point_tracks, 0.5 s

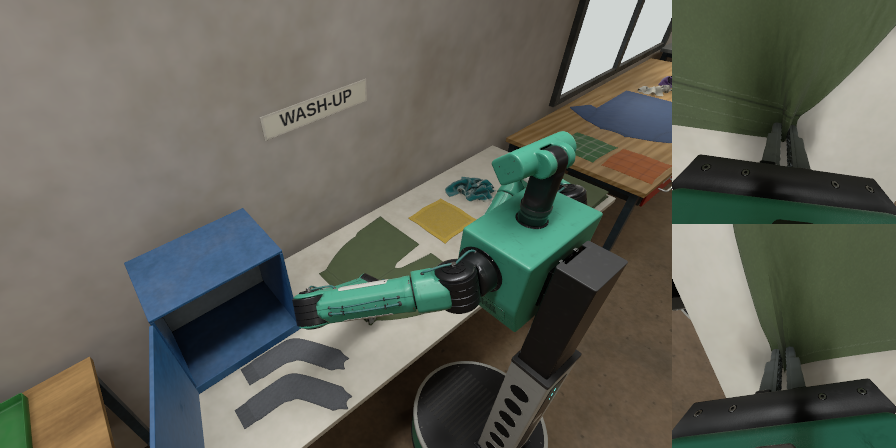R 564 248 1649, 7 76 65, -59 -49 64, 7. L 137 382 1549, 8 75 65, 58 50 -65, 9. Base. Camera 1326, -8 -75 -65
0: (470.9, 261.4, 1.572)
1: (469.1, 282.7, 1.641)
2: (464.0, 279.0, 1.658)
10: (368.3, 299.3, 1.470)
11: (371.4, 320.2, 1.539)
12: (366.9, 315.5, 1.558)
base: (0.000, 0.000, 0.000)

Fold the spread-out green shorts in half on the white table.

0: (466.7, 241.8, 1.540)
1: (464.5, 263.9, 1.611)
2: (460.3, 260.9, 1.626)
10: (365.1, 290.4, 1.454)
11: (367.9, 311.6, 1.525)
12: (364.0, 307.6, 1.541)
